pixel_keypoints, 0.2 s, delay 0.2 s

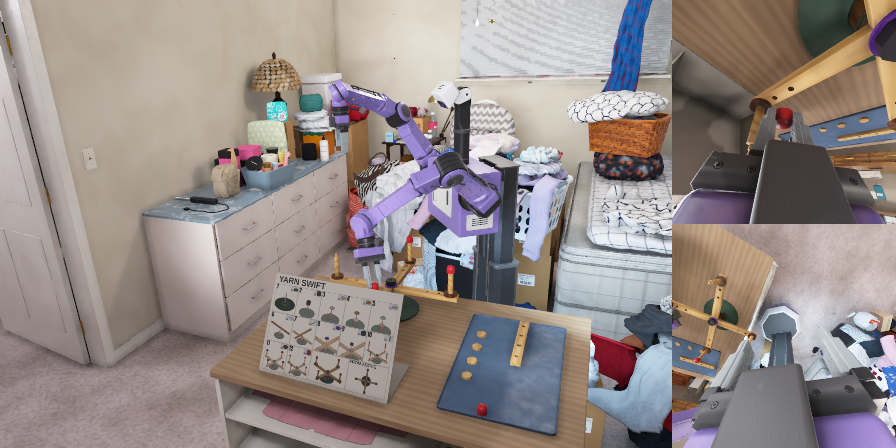R 25 -313 2100, 6 94 34, -19 -33 92, 94. L 128 199 1767, 16 98 -9, 97 -14 21, 24. Base. Camera 1770, -6 -94 -34

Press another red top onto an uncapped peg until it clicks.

R503336500 L514510541522560540514562543 B500500500
